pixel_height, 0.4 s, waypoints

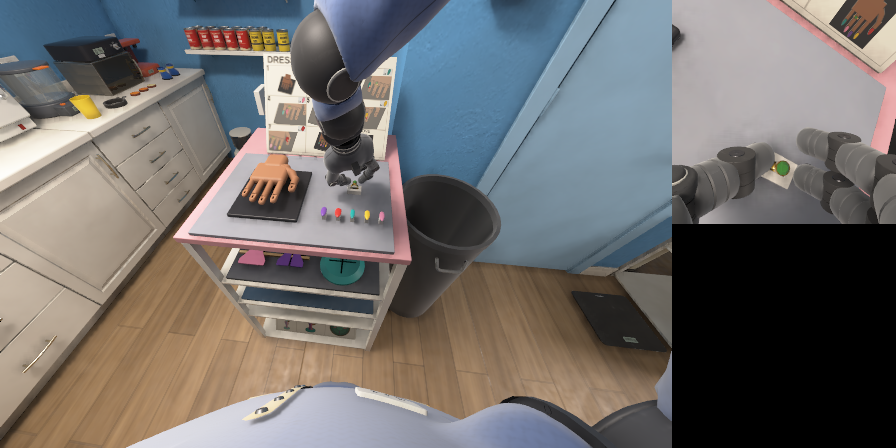R 46 368 504, 15 84 52, 91 -32 26, 15, tips 0 -19 176, 15 19 178, -15 19 178. Camera 431, 0 74 67, 100 0 0

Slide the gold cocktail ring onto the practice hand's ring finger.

R352178058500500500499t500499501i500499500m500499500
